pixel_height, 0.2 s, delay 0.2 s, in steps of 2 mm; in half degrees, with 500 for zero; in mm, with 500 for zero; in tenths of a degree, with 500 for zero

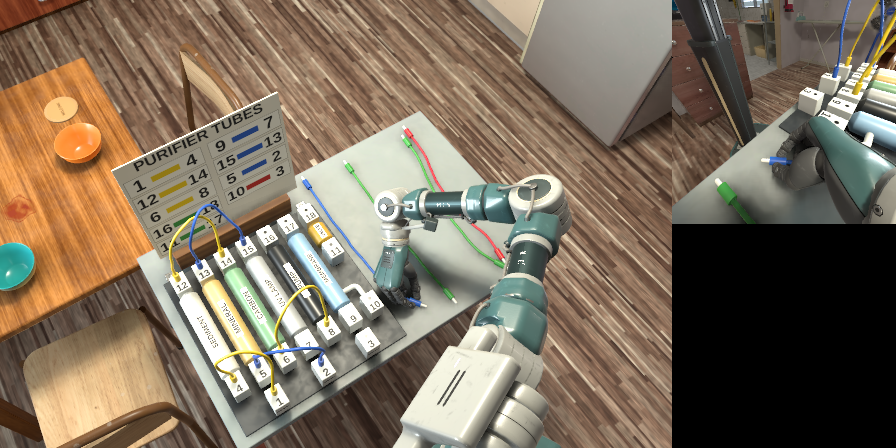R 165 1279 544, 48 81 -34, -58 0 -81, 0, tips 17 35 124, 18 57 125, 6 44 70, -10 40 62, -21 40 56. Base. Camera 2092, 0 87 50, 100 1 0

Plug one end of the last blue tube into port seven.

R419310408501518500499t500504499i498498499m500500496r500500496l500500497 B500500500
